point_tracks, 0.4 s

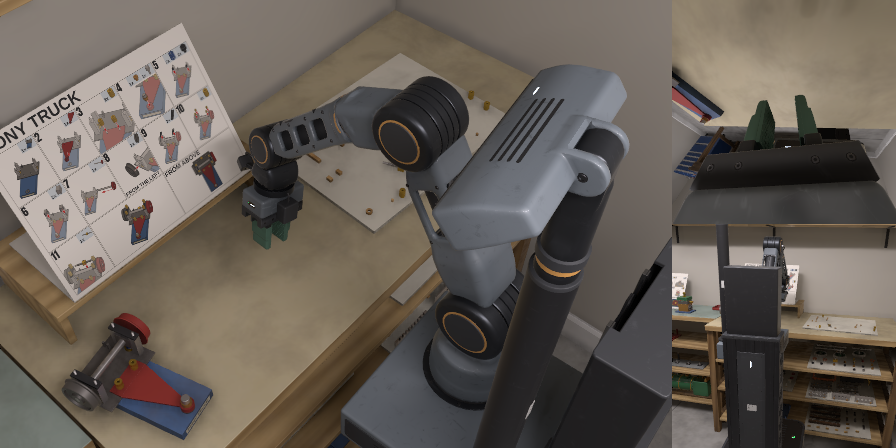R -116 19 1403, -11 79 60, 71 -36 61, 28. Base. Camera 1186, 0 -65 -76
0: (273.5, 177.5, 1.331)
1: (259.1, 238.6, 1.388)
2: (279.7, 228.6, 1.417)
base: (0.000, 0.000, 0.000)

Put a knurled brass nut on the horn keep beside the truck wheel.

0: (324.4, 148.2, 1.382)
1: (317.7, 206.8, 1.450)
2: (327.2, 190.5, 1.483)
